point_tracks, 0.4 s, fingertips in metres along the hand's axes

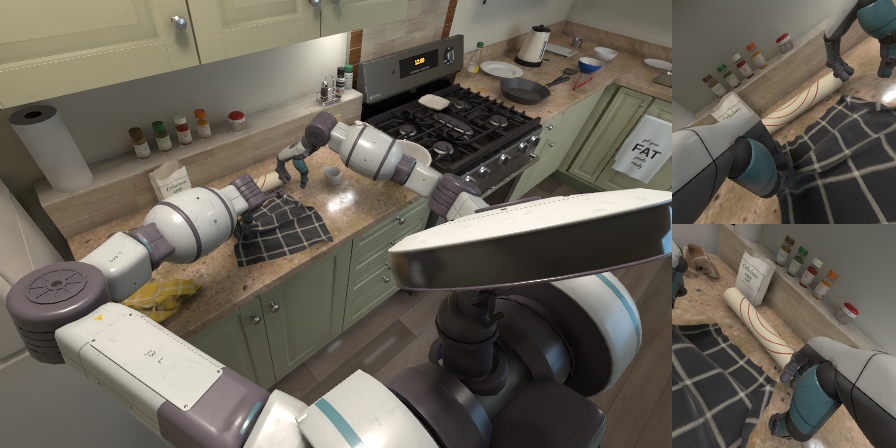R -150 -154 1260, 2 73 68, -86 -33 38, 53, tips 21 21 153, 30 94 154, 6 94 154. L -289 7 1110, -5 70 71, 59 60 -54, 0, tips 19 -48 154, 30 -59 154, 5 -61 153. Base. Camera 1796, 4 -71 -71
0: (289.5, 150.7, 1.178)
1: (301.5, 182.8, 1.246)
2: (284.9, 177.0, 1.274)
3 thumb: (0.021, 0.021, 0.153)
4 index: (0.030, 0.094, 0.154)
5 middle: (0.006, 0.094, 0.154)
10: (237.6, 196.5, 1.025)
11: (244.6, 227.0, 1.105)
12: (241.8, 223.2, 1.116)
13 thumb: (0.019, -0.048, 0.154)
14 index: (0.030, -0.059, 0.154)
15 middle: (0.005, -0.061, 0.153)
base: (0.000, 0.000, 0.000)

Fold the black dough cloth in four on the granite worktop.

0: (294.2, 156.6, 1.149)
1: (303.5, 190.3, 1.215)
2: (289.2, 181.5, 1.249)
3 thumb: (0.022, 0.021, 0.153)
4 index: (0.030, 0.095, 0.154)
5 middle: (0.006, 0.095, 0.154)
10: (237.6, 196.5, 1.025)
11: (244.6, 227.0, 1.105)
12: (241.7, 223.2, 1.116)
13 thumb: (0.026, -0.084, 0.136)
14 index: (0.028, -0.037, 0.143)
15 middle: (0.007, -0.051, 0.148)
